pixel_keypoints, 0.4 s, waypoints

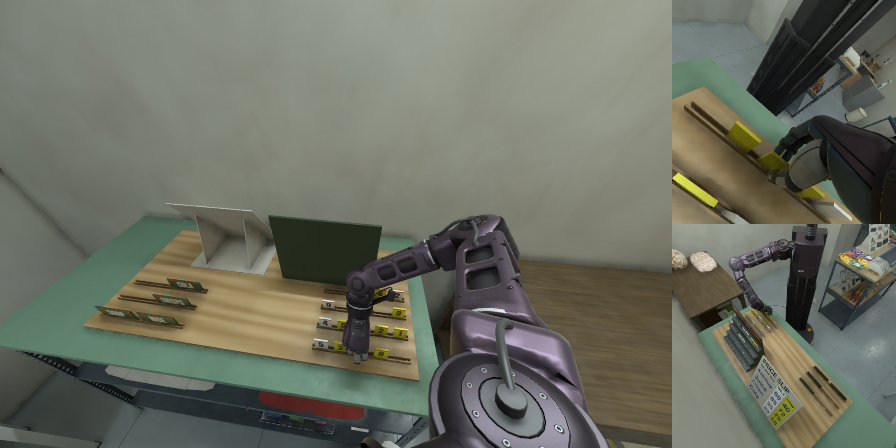R 65 328 593, 2 71 70, -14 70 -71, 18, tips 13 24 105, 20 55 105, 5 55 105, -9 34 55, -18 33 49. Base. Camera 682, 0 -78 -63

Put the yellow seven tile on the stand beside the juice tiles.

R527657501524675495523691508t500507499i500495500m500496500r500500499l501499501 B500500500
